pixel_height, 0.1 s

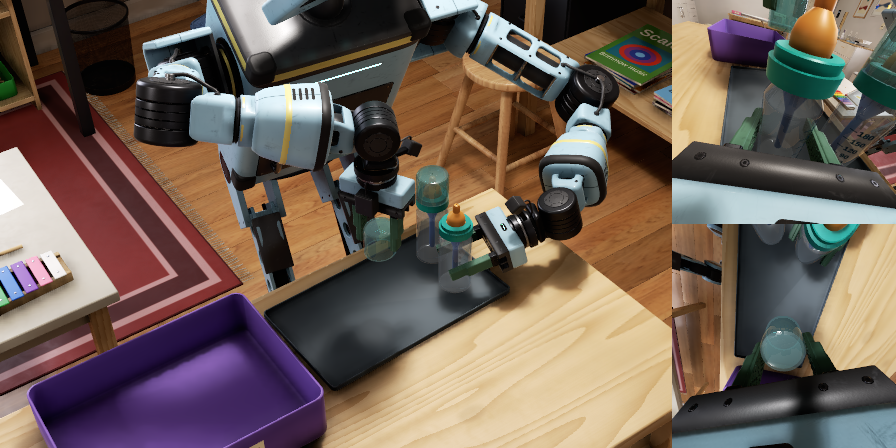R 8 1098 1268, -1 100 -1, 87 0 -50, 52. L 131 1215 1332, -94 25 -25, -26 0 97, 57. Base. Camera 1277, -4 64 76, 100 6 0

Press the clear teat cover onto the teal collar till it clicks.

R404213209500495500491 L449260062500500500487 B500500500
